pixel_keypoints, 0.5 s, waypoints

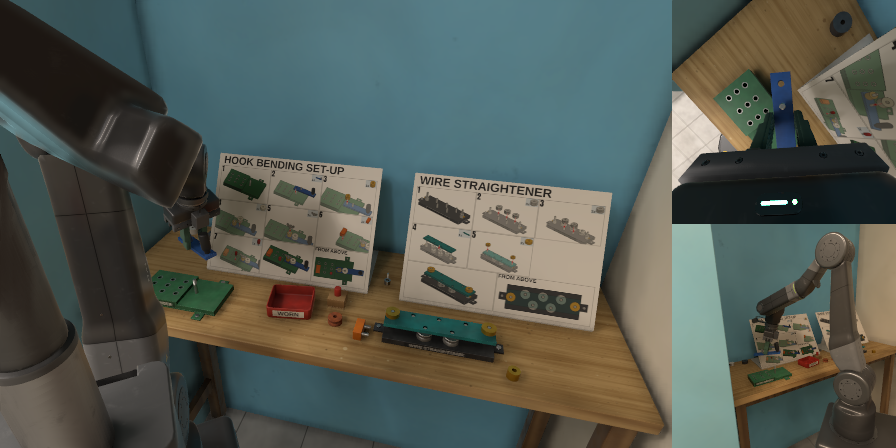R -331 39 1004, -17 73 66, 72 -37 59, 27. Base. Camera 659, 1 -87 -50

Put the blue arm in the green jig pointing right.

R383492462371557457377549447 B500500500
